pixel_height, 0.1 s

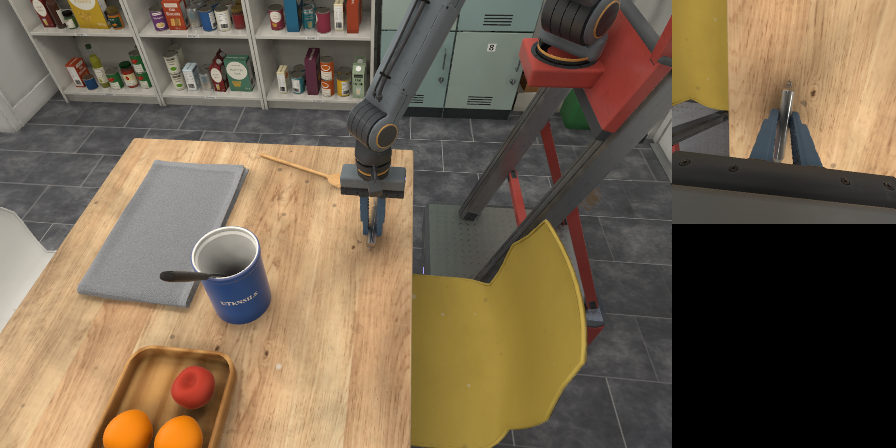R 51 757 662, 1 100 -4, -99 2 16, 19. Camera 779, -3 74 67, 100 4 0

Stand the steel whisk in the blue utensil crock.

R367219059493500500481
